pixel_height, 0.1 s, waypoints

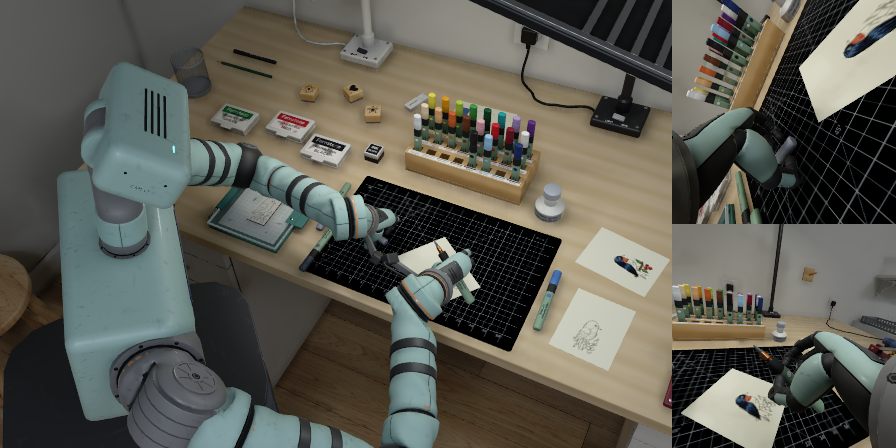R 98 1102 840, -7 77 63, 91 -21 35, 4, tips 14 27 90, 17 50 91, 5 38 53. L -26 1192 980, -15 98 15, -70 1 -72, 16, tips 14 -20 90, 14 -59 92, 5 -37 63. Camera 1195, -7 75 65, 100 10 0

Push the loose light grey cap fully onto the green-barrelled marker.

R447263093499499500496t502512495i501489494m500500500 L378240000500500500501t500501500i500500500m500500500
